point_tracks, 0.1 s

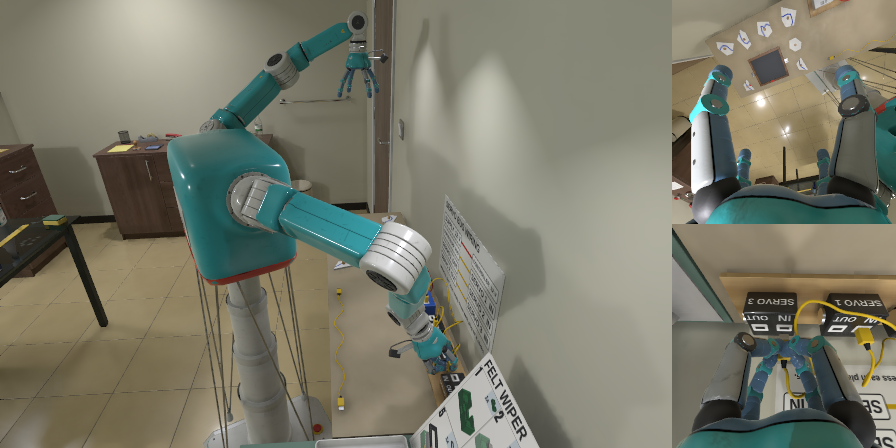R 272 352 989, 54 75 39, 57 -66 49, 10, tips 0 -7 117, 2 0 115, 0 17 123, -17 0 123. L 78 -456 1370, 4 89 45, 44 39 -81, 126, tips 0 73 123, 73 0 123, 0 -73 123, -73 0 123. Base. Camera 868, -4 -89 -45
0: (422.4, 333.5, 0.943)
1: (441.4, 369.4, 0.982)
2: (446.7, 359.3, 0.997)
3: (0.000, -0.007, 0.117)
4: (0.002, 0.000, 0.115)
5: (0.000, 0.017, 0.123)
6: (-0.017, 0.000, 0.123)
10: (357.3, 53.1, 1.316)
11: (368.5, 93.5, 1.311)
12: (347.9, 88.4, 1.429)
13: (0.000, 0.073, 0.123)
14: (0.073, 0.000, 0.123)
15: (0.000, -0.073, 0.123)
16: (-0.073, 0.000, 0.123)
base: (0.000, 0.000, 0.000)

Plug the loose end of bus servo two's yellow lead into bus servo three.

0: (425.8, 334.9, 0.945)
1: (447.1, 368.1, 0.986)
2: (450.5, 361.3, 0.996)
3: (0.000, 0.007, 0.106)
4: (-0.015, 0.000, 0.100)
5: (0.000, -0.019, 0.093)
6: (0.020, 0.000, 0.092)
10: (357.3, 53.2, 1.316)
11: (368.5, 93.5, 1.311)
12: (347.9, 88.4, 1.429)
